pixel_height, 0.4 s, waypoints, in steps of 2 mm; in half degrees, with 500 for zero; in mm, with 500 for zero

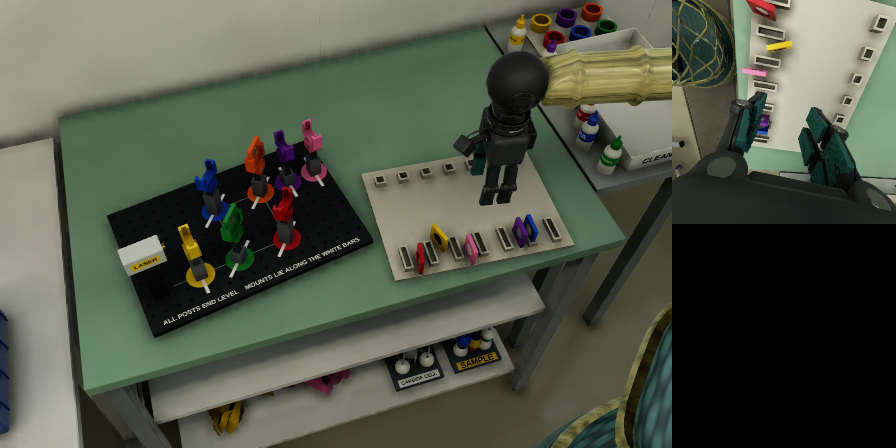R 256 907 737, 1 100 2, -11 -2 99, 54. Camera 1849, -1 81 58, 100 1 0

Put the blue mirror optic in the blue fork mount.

R544212437499488499500
